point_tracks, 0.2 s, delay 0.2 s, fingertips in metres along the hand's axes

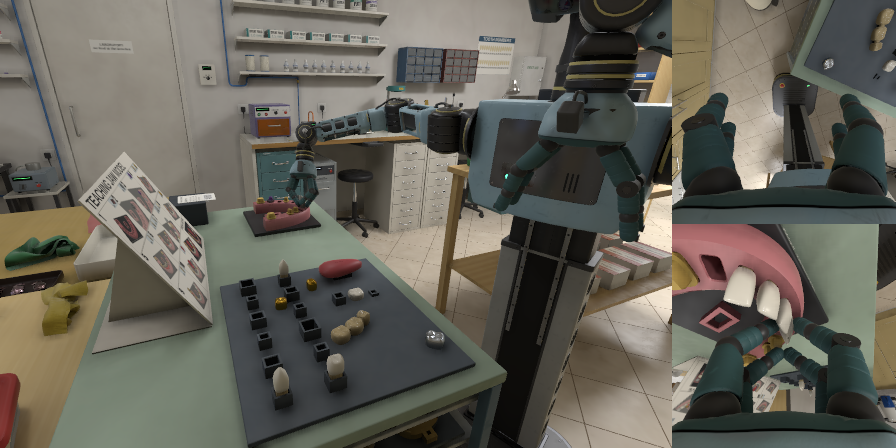R -112 -70 1110, -8 100 -6, 98 7 -17, 10, tips 18 -11 131, 19 16 131, -19 6 128, -19 -7 129. L 275 -17 416, 0 93 37, -69 -27 67, 112, tips 19 66 131, 19 -66 131, -19 -66 131, -19 66 131. Base. Camera 418, 0 -93 -37
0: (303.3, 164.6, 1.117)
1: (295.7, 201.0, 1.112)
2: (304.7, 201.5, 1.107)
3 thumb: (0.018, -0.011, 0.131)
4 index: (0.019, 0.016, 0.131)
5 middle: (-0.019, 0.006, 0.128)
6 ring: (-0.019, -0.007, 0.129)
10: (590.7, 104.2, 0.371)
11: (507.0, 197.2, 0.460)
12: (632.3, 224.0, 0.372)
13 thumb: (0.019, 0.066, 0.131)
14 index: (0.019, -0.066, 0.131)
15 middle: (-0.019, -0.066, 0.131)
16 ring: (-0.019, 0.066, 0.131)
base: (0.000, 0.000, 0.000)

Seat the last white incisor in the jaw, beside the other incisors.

0: (303.1, 164.5, 1.118)
1: (293.8, 200.8, 1.114)
2: (306.3, 201.5, 1.107)
3 thumb: (0.018, -0.018, 0.131)
4 index: (0.019, 0.023, 0.131)
5 middle: (-0.019, 0.014, 0.129)
6 ring: (-0.019, -0.014, 0.129)
10: (590.2, 104.1, 0.372)
11: (506.7, 197.1, 0.460)
12: (631.9, 223.8, 0.372)
